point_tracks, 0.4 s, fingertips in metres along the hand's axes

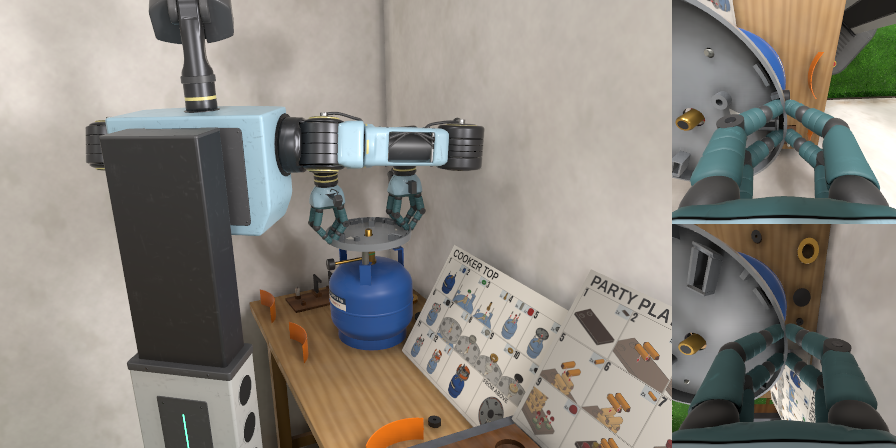R 182 -2 1491, 5 95 31, 94 -15 31, 0, tips 18 -6 130, 19 7 131, -19 7 130, -19 -6 131. L -17 31 1427, 5 95 31, -94 15 -30, 0, tips 19 6 130, 19 -7 130, -19 -7 130, -19 7 130. Base. Camera 1466, -5 -95 -31
0: (403.7, 177.7, 1.454)
1: (401.0, 222.9, 1.488)
2: (407.9, 221.8, 1.494)
3 thumb: (0.018, -0.006, 0.130)
4 index: (0.019, 0.007, 0.131)
5 middle: (-0.019, 0.007, 0.130)
6 ring: (-0.019, -0.006, 0.131)
10: (325.6, 189.1, 1.390)
11: (324.6, 236.0, 1.424)
12: (332.1, 234.8, 1.430)
13 thumb: (0.019, 0.006, 0.130)
14 index: (0.019, -0.007, 0.130)
15 middle: (-0.019, -0.007, 0.130)
16 ring: (-0.019, 0.007, 0.130)
base: (0.000, 0.000, 0.000)

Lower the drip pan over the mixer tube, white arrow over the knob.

0: (404.0, 181.3, 1.457)
1: (401.2, 226.4, 1.490)
2: (408.1, 225.2, 1.497)
3 thumb: (0.018, 0.012, 0.119)
4 index: (0.020, -0.021, 0.114)
5 middle: (-0.019, -0.021, 0.112)
6 ring: (-0.018, 0.024, 0.110)
10: (325.6, 193.0, 1.393)
11: (324.6, 239.7, 1.427)
12: (332.1, 238.4, 1.433)
13 thumb: (0.019, -0.013, 0.119)
14 index: (0.019, 0.021, 0.112)
15 middle: (-0.019, 0.022, 0.112)
16 ring: (-0.019, -0.018, 0.115)
